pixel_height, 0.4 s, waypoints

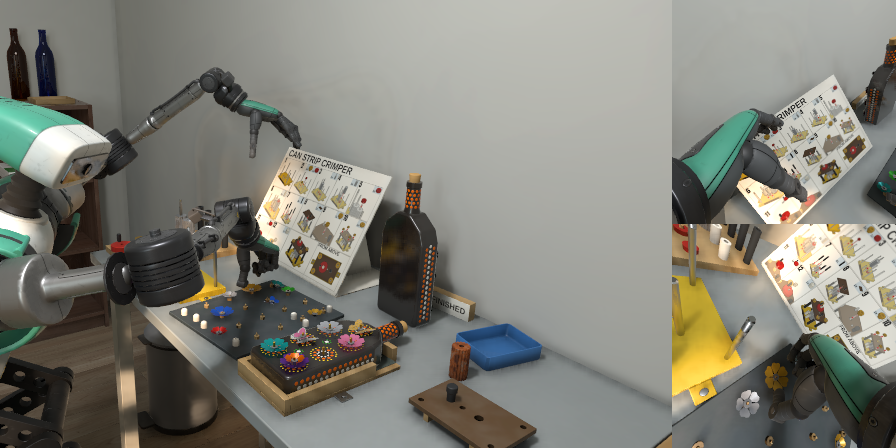R -163 521 1206, 0 100 0, 33 0 94, 30, tips 16 15 107, 16 78 108, 7 44 74, -10 40 66, -21 39 60. L -139 260 1438, 28 93 -23, -92 19 -34, 96, tips 15 12 123, 21 -106 124, 4 -106 125, -13 -107 122, -28 -104 102. Base. Camera 555, 1 30 95, 100 -4 0

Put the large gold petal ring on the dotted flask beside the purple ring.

R252290014500501500499t499500501i500500500m500500500r500500500l500500500 L274147296 B500500500
